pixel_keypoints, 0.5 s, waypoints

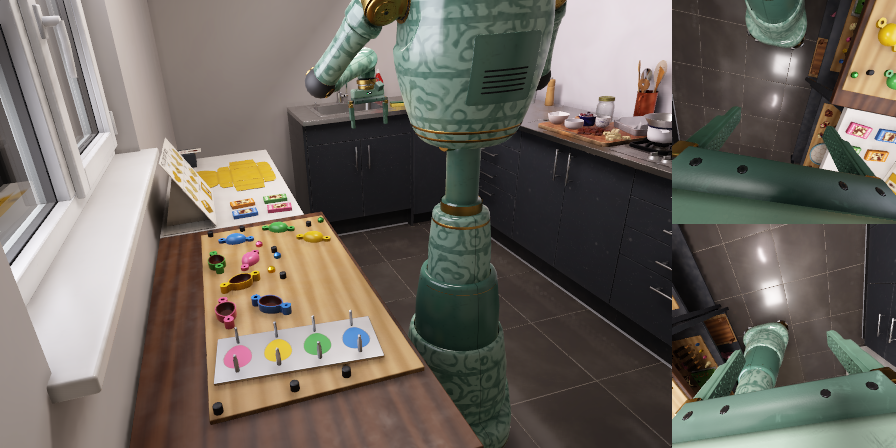R 524 -460 1828, 6 91 40, 96 -17 22, 110. L 121 -366 1713, 10 92 38, -97 18 -18, 110. Base. Camera 695, -6 -91 -40

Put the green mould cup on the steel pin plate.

R636272500 L479318489470375492505361479 B500500500
